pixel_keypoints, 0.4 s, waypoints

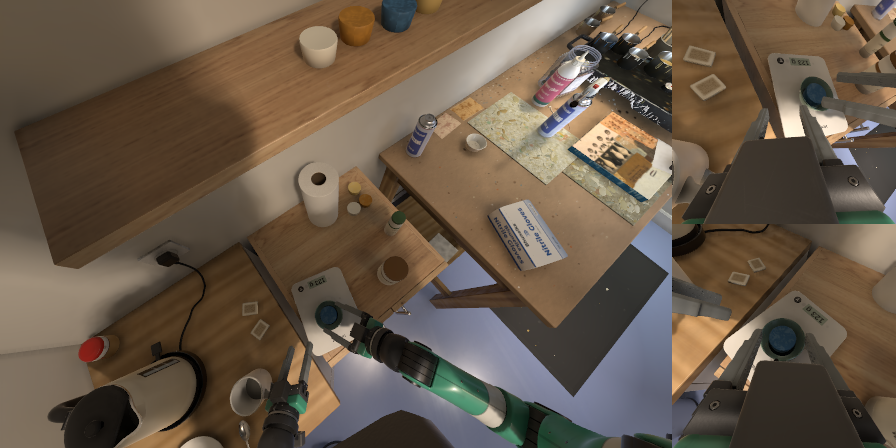R -5 259 617, -67 -5 74, 42 -85 32, 63. L -95 331 590, 9 -43 90, 90 -35 -26, 45. Base. Camera 755, 0 -36 -93

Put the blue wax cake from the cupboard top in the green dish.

R565692430517686435530633443 L450763500474682500453689500 B500500500
